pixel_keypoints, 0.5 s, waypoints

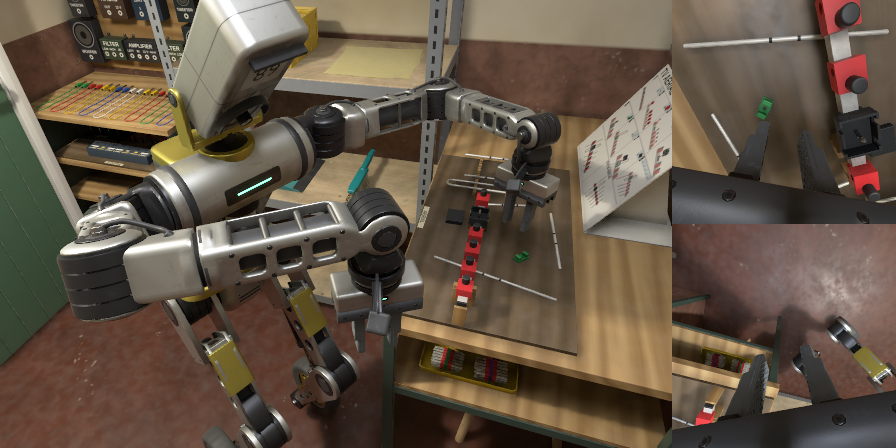R 56 161 660, 5 79 61, -98 15 -11, 35. L 381 -7 993, 4 79 61, -64 -45 62, 31. Base. Camera 1547, -5 -79 -61

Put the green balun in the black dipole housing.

R539578500 L700451508680512509697531505 B500500500
